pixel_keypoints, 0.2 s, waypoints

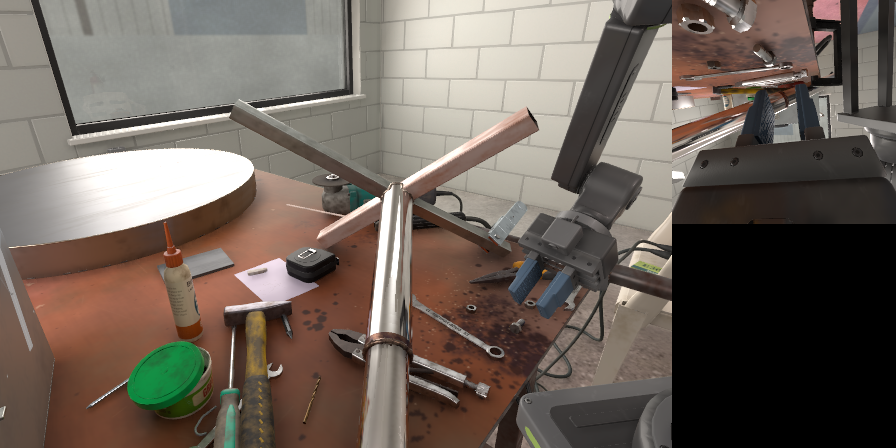R 251 93 501, -64 76 -13, 57 35 -74, 26. Camera 1133, -4 -92 -40

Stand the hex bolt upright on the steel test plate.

R736505547671594541703617542
